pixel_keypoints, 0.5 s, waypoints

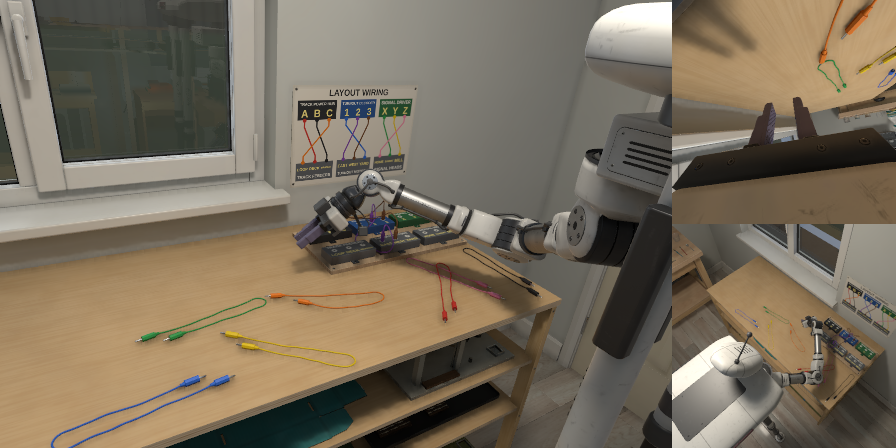R -87 40 1123, -77 63 10, 23 42 -88, 26. Base. Camera 616, 7 -91 -41

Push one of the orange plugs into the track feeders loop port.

R495513490456549491458562491 B500500500
